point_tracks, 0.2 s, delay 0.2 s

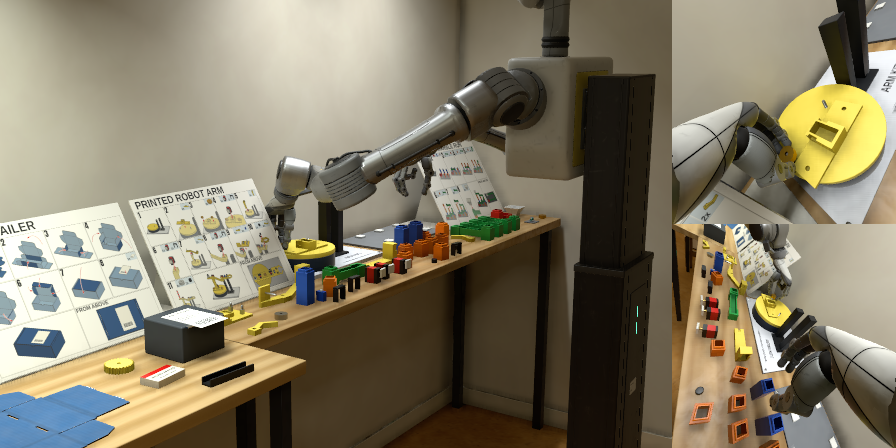R 230 -97 2581, 1 98 20, -97 5 -22, 43, tips 14 21 134, 26 80 135, 7 80 135, -11 43 71. L -143 51 2380, 0 98 19, 46 17 -87, 22, tips 16 -33 134, 25 -72 135, 6 -70 135, -11 -45 64. Base. Camera 604, 0 -98 -20
0: (414.1, 148.9, 2.558)
1: (424.0, 189.5, 2.588)
2: (403.4, 190.4, 2.574)
3: (0.014, 0.021, 0.134)
4: (0.026, 0.080, 0.135)
5: (0.007, 0.080, 0.135)
6: (-0.011, 0.043, 0.071)
10: (281.0, 198.1, 2.357)
11: (284.9, 243.6, 2.362)
12: (278.6, 240.7, 2.398)
13: (0.016, -0.033, 0.134)
14: (0.025, -0.072, 0.135)
15: (0.006, -0.070, 0.135)
16: (-0.011, -0.045, 0.064)
base: (0.000, 0.000, 0.000)

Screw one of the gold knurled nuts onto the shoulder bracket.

0: (414.2, 148.9, 2.558)
1: (424.0, 189.4, 2.588)
2: (403.4, 190.4, 2.574)
5: (0.007, 0.081, 0.135)
10: (281.3, 198.2, 2.358)
11: (289.4, 242.4, 2.377)
12: (274.8, 241.8, 2.386)
13: (0.016, -0.033, 0.133)
14: (0.025, -0.071, 0.135)
15: (0.006, -0.069, 0.134)
